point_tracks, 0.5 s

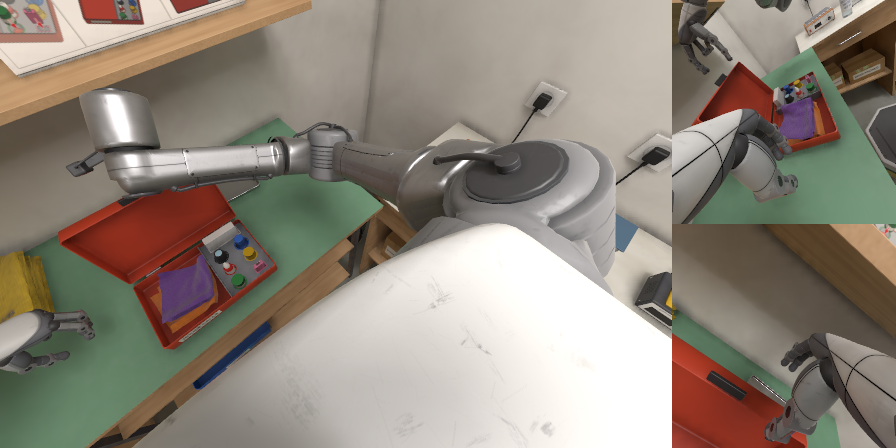R -409 -132 568, -12 39 91, -66 -71 22, 84, tips 10 1 134, 26 101 135, 7 101 135, -11 43 71. L -525 240 515, -1 51 86, -48 75 -45, 30, tips 15 -27 134, 25 -74 135, 7 -74 135, -11 -43 71. Base. Head -40 60. Camera 712, 0 -50 -86
0: (112.7, 122.5, 0.458)
1: (161.4, 179.3, 0.557)
2: (137.4, 147.7, 0.579)
3: (0.010, 0.001, 0.134)
4: (0.026, 0.101, 0.135)
5: (0.007, 0.101, 0.135)
6: (-0.011, 0.043, 0.071)
10: (6.6, 335.5, 0.412)
11: (60.0, 355.9, 0.504)
12: (83.6, 331.6, 0.527)
13: (0.015, -0.027, 0.134)
14: (0.025, -0.074, 0.135)
15: (0.007, -0.074, 0.135)
16: (-0.011, -0.043, 0.071)
base: (0.000, 0.000, 0.000)
head: (-0.695, 1.040)

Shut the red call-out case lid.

0: (125.4, 136.9, 0.482)
1: (168.1, 186.2, 0.582)
2: (148.5, 160.7, 0.602)
3: (0.011, 0.010, 0.134)
4: (0.026, 0.089, 0.135)
5: (0.007, 0.090, 0.135)
10: (6.5, 335.5, 0.412)
11: (60.0, 355.8, 0.504)
12: (83.5, 331.6, 0.527)
14: (0.025, -0.073, 0.135)
